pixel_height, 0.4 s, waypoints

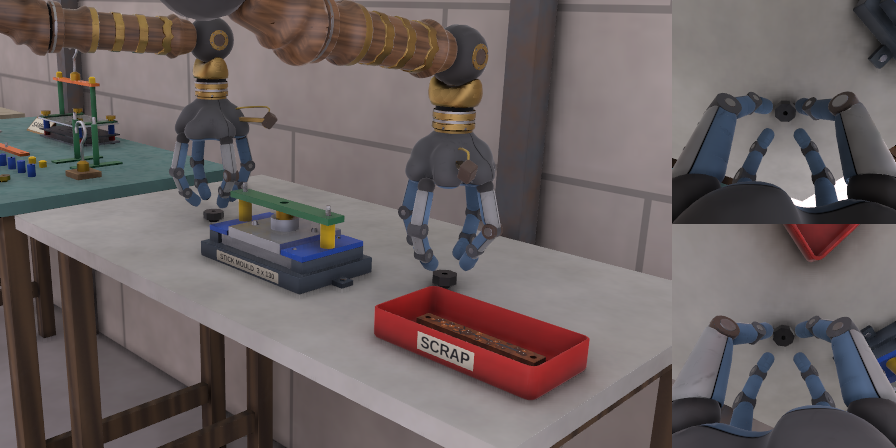R 167 341 1080, 0 100 0, -74 0 67, 51, tips 0 -35 178, 36 0 178, 0 36 179, -36 0 179. L -221 341 1415, 0 100 0, 56 0 -83, 52, tips 0 36 179, 35 0 178, 0 -36 179, -36 0 179. Camera 392, 1 27 96, 100 -2 0

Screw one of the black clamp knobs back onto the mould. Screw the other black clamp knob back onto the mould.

R444267028500506499499t500500500i500500500m500500500r500500500 L212195048500512500499t500500500i500500500m500500500r500500499
